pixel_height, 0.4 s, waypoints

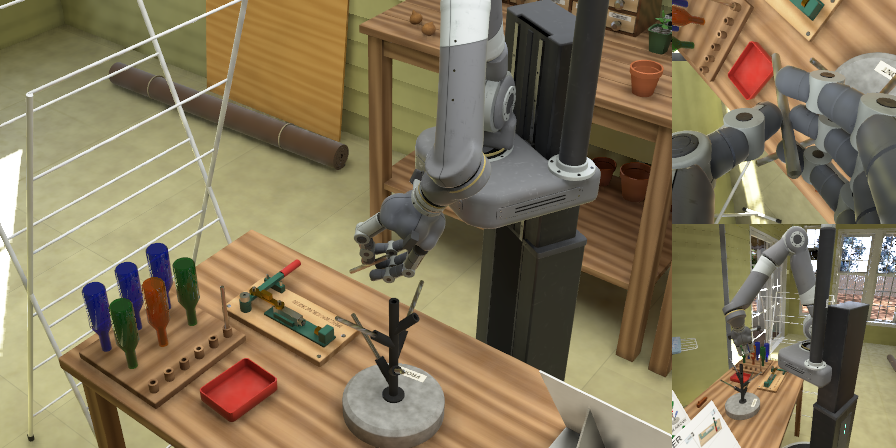R 43 1035 1358, -46 85 27, 87 48 -4, 4, tips 0 -13 175, 30 3 176, 0 14 179, -30 5 176. Base. Camera 1388, -2 58 82, 100 3 0

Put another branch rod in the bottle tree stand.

R411255375517453488496t500507497i500501500m500488495r500500500 B500500500
